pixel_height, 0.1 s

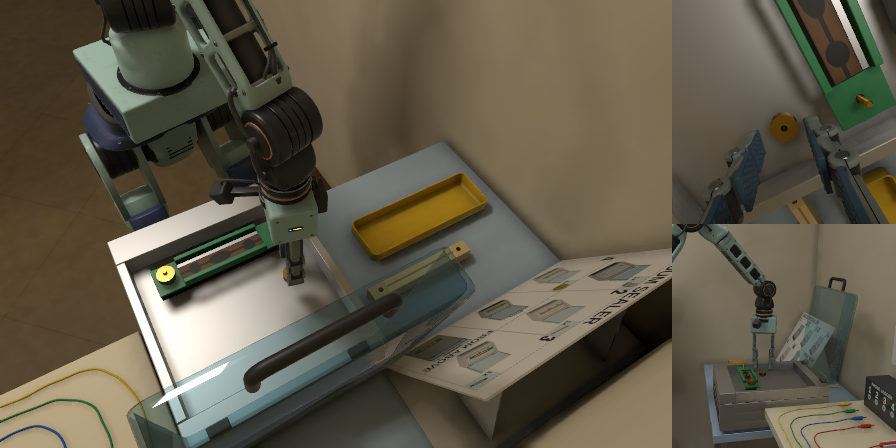R -43 654 398, 0 100 0, -27 0 96, 40. Base. Camera 805, 3 81 58, 100 -4 0

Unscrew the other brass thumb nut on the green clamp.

R290253172500527500500 B500500500
